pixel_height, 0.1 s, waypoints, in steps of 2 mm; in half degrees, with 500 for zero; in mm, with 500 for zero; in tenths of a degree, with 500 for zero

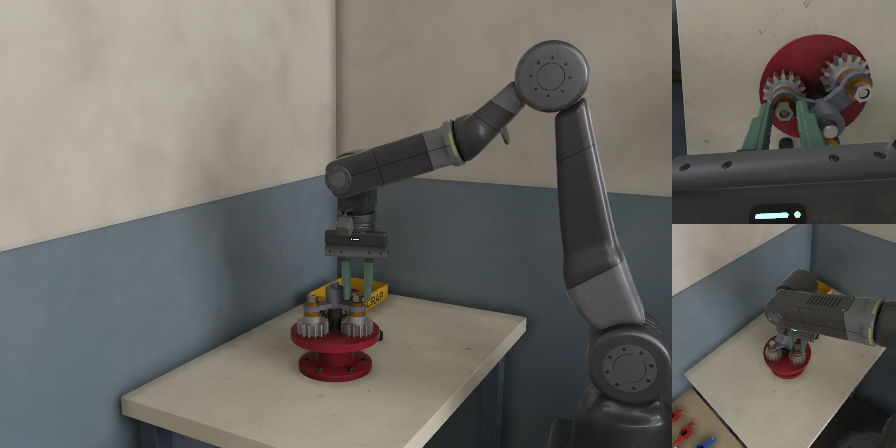R 37 392 1217, 0 100 0, -98 0 19, 26. Base. Camera 1347, 0 21 98, 100 1 0

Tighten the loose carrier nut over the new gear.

R356292477500448500500 B500499500
